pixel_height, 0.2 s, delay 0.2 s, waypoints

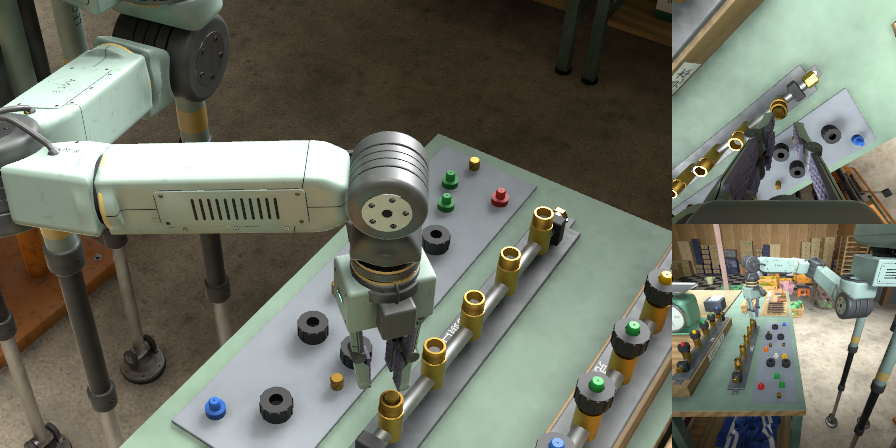R 42 804 633, 0 100 0, -96 0 -28, 24. Camera 916, 0 69 72, 100 0 0

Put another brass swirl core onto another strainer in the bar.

R344336103500533500500
